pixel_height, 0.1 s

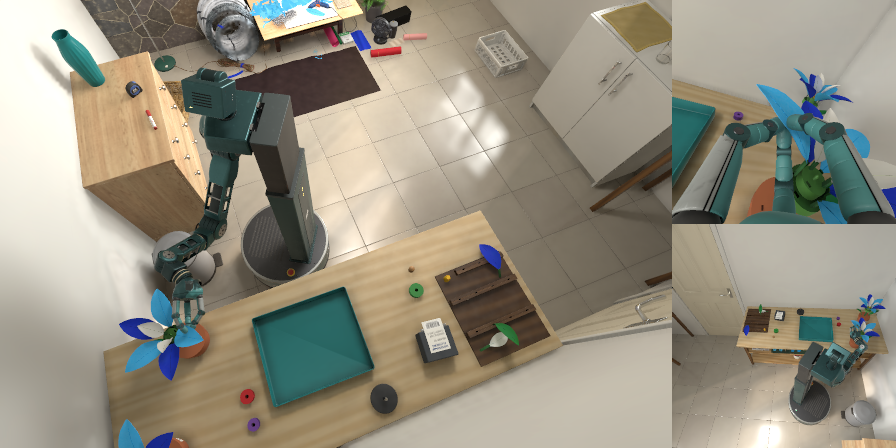R -483 1183 159, 16 11 -98, -98 10 -15, 1, tips 0 -7 152, 11 6 153, -6 3 151. Base. Camera 1478, -1 92 40, 100 1 0

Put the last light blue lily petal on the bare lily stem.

R188327292500500500499t500508496i487492492m508495495 B500500500
